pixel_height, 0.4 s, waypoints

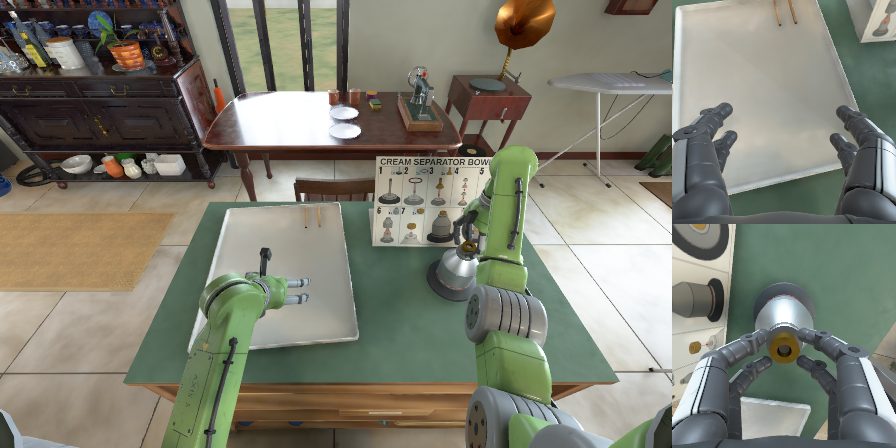R 358 571 473, 0 100 0, 29 0 -96, 30, tips 18 -23 147, 18 23 146, -18 23 147, -18 -23 147. L -140 592 364, 9 78 62, 99 0 -14, 116, tips 19 66 147, 18 -66 147, -18 -66 147, -18 66 146. Base. Camera 740, 0 72 70, 100 0 0

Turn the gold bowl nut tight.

R469245169500501500494t500506500i500496501m500494500r500505500 L278285149500500500501t500500500i500500500m500500500r500500501 B500500500
